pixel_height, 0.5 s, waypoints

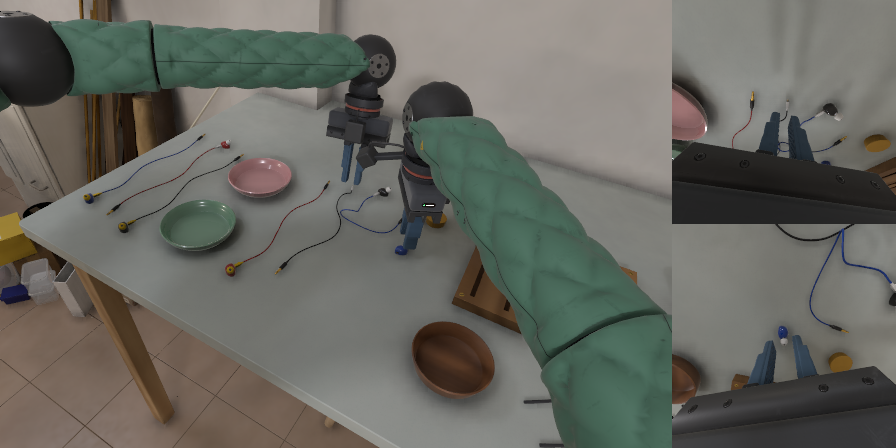R 144 443 491, 0 100 0, -1 0 100, 25. L 56 447 657, -8 97 -24, 95 0 -31, 14. Camera 484, 4 66 75, 100 -6 0

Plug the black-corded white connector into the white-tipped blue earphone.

R408234041 L350176035500500500500
